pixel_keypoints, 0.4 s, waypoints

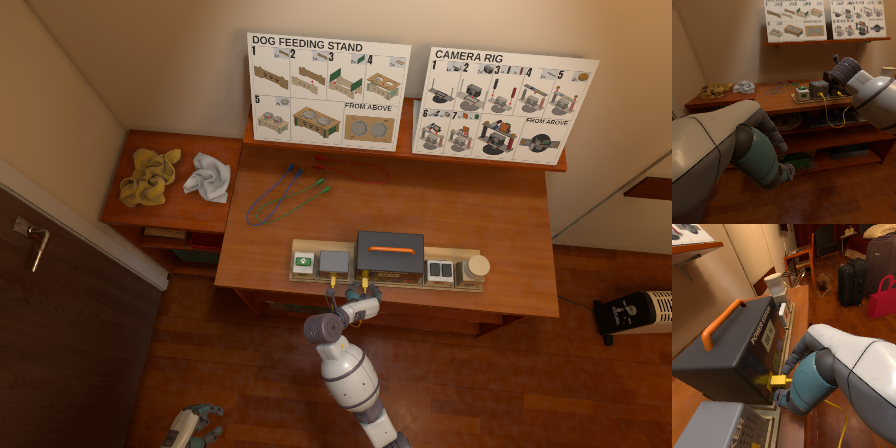R 90 205 1396, 4 -41 91, 98 19 4, 15, tips 20 34 153, 23 85 155, 9 54 87. L -324 538 1174, 49 20 85, 3 97 -24, 11, tips 22 -36 153, 23 -80 155, 9 -54 93. Base. Camera 2181, 1 -38 -93

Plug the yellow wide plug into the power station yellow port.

R527627500523593500531595500t502502500i500498500m500500505 L346807500t500500500i500500500m500500499 B500500500
